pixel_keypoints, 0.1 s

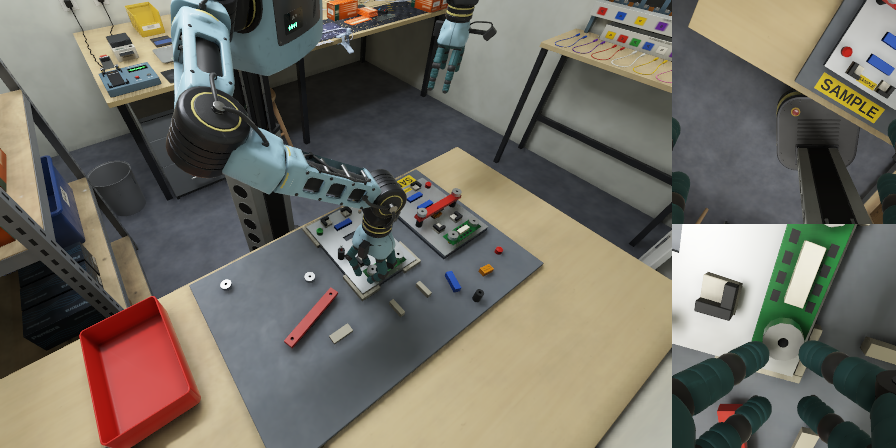R 75 103 756, -4 71 70, 81 44 -40, 16, tips 19 -16 131, 19 16 131, -19 16 131, -19 -16 131. L 286 -391 882, 1 66 75, -42 68 -60, 112, tips 19 66 131, 19 -66 131, -19 -66 131, -19 66 131. Base. Camera 716, -1 -66 -75

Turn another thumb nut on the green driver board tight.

R541512498527569487547568506t500500500i500500500m500500500r500500500 L619203500
